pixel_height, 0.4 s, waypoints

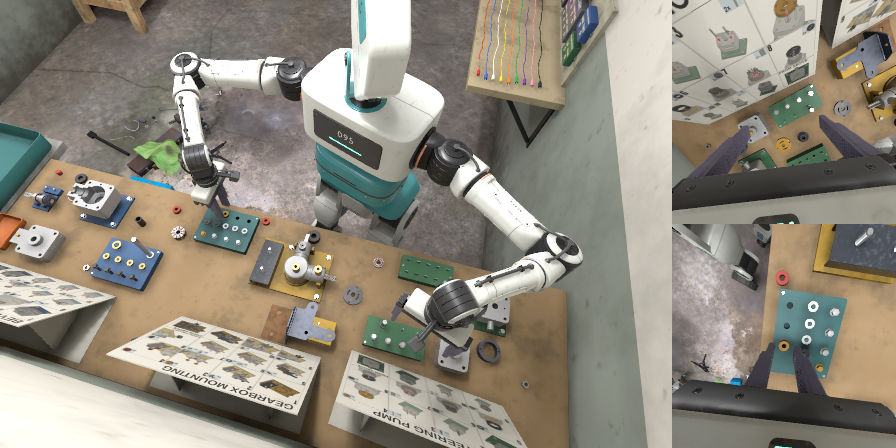R -339 1026 598, 0 100 0, -27 0 -96, 34. L 215 878 183, 0 100 0, -81 0 59, 128. Base. Camera 1090, 2 88 47, 100 -2 0

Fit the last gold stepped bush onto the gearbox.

R224212037500500500500 L420332213 B500500500
